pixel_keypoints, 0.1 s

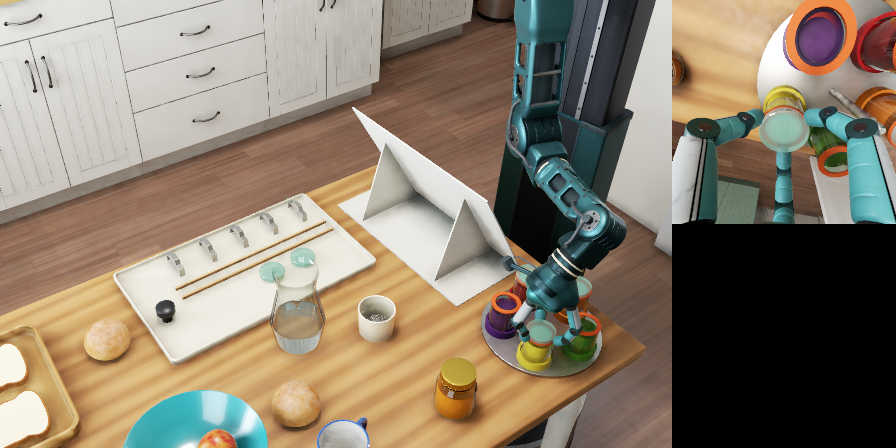R 386 199 1410, 0 76 65, 93 -24 28, 51, tips 0 -33 152, 29 17 152, -29 17 152. Base. Camera 1155, 0 -76 -65

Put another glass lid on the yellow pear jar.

R715590501690663503715651500t500508498i491494498m508493497 B500500500
